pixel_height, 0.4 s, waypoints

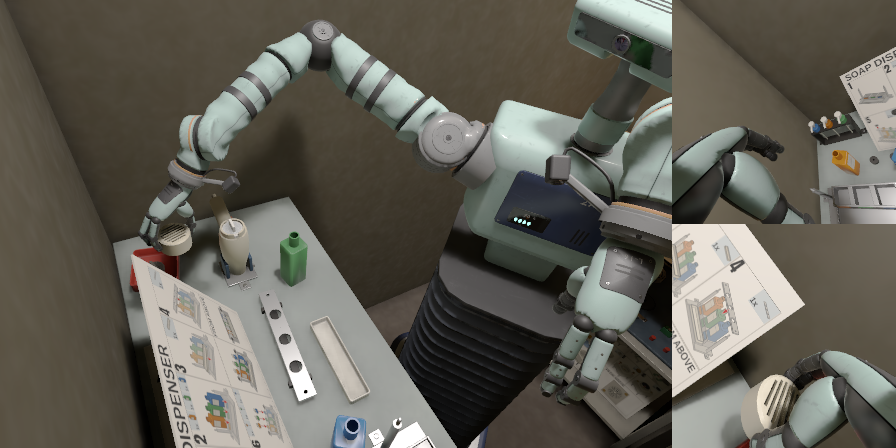R -255 564 522, -1 100 0, -74 -1 -68, 52, tips 13 6 105, 18 71 105, 3 70 105. L 246 328 195, 0 100 0, 43 0 90, 81, tips 13 10 103, 18 -89 104, 3 -89 105. Base. Camera 767, 6 69 72, 100 -9 0

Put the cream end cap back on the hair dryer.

R218213203500520499485t502533493i499479496m501487497 L558344439500500500500 B500500500
